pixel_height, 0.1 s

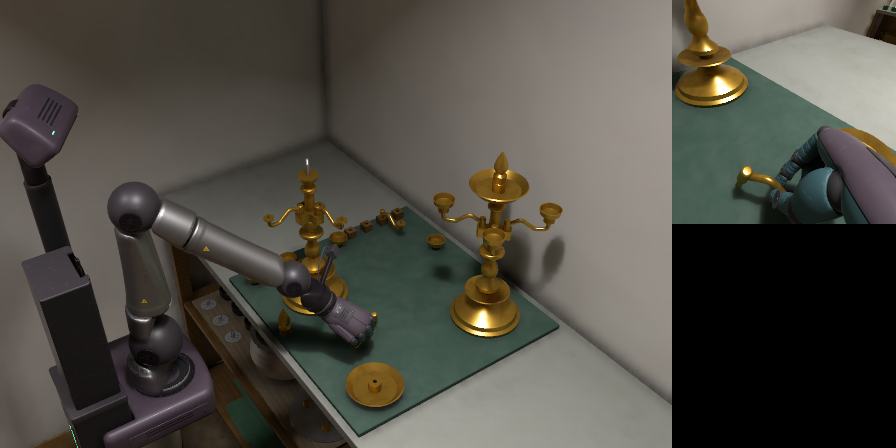R 29 1201 1250, 23 87 44, 82 7 -56, 0, tips 14 36 125, 16 55 126, 6 43 65, -10 41 58, -22 41 53. Base. Camera 1258, -2 59 81, 100 3 0

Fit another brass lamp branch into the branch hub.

R369325066501483502500t501510497i502491497m500500500r500500500l501500500 B500500500
